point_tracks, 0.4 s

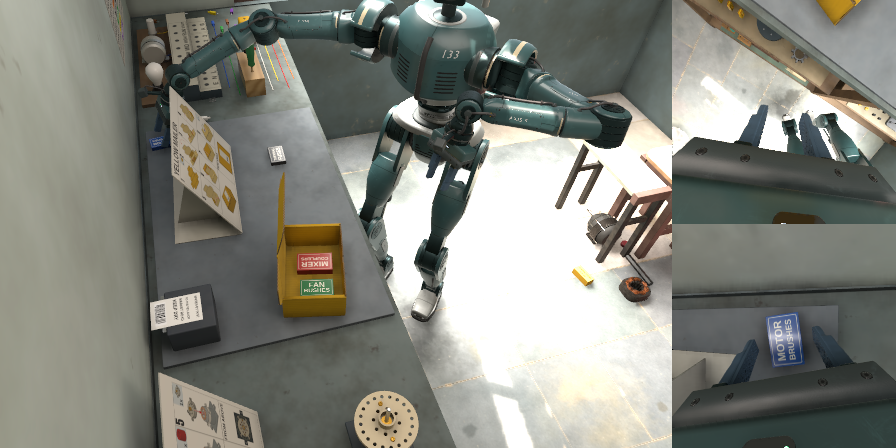R -556 -282 1727, -40 75 53, -46 -66 59, 76. L 258 -112 1371, -23 75 62, -58 -62 53, 44. Base. Camera 1148, 2 -67 -74
0: (169.5, 101.9, 1.664)
1: (164.7, 143.2, 1.699)
2: (156.6, 126.2, 1.756)
10: (454.3, 138.6, 1.297)
11: (428.4, 171.5, 1.388)
12: (445.5, 186.1, 1.354)
base: (0.000, 0.000, 0.000)

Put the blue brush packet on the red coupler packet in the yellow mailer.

0: (170.2, 106.4, 1.673)
1: (165.3, 147.4, 1.708)
2: (157.3, 130.3, 1.765)
10: (454.4, 138.6, 1.297)
11: (428.4, 171.4, 1.388)
12: (445.6, 186.0, 1.354)
